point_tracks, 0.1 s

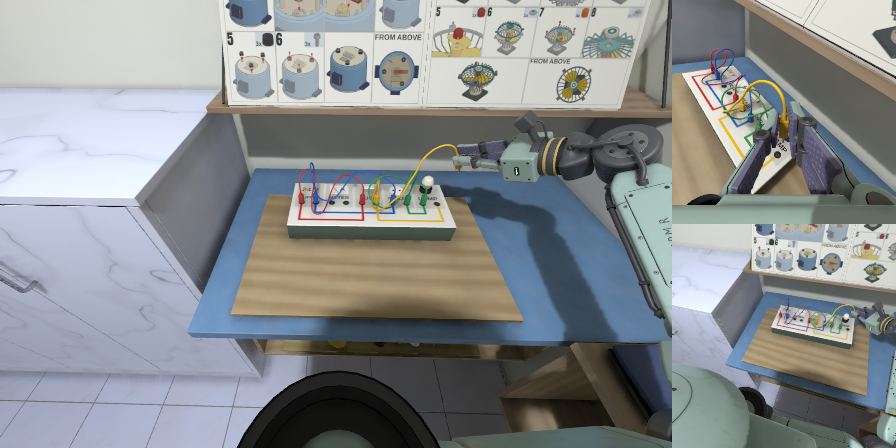R 280 -146 577, -58 -20 79, 67 -67 32, 12. Base. Camera 1348, 0 -70 -72
0: (525.7, 156.2, 0.482)
1: (458.9, 160.8, 0.572)
2: (466.2, 152.2, 0.582)
base: (0.000, 0.000, 0.000)

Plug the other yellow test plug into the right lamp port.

0: (517.0, 159.6, 0.492)
1: (457.3, 155.0, 0.586)
2: (463.2, 150.5, 0.591)
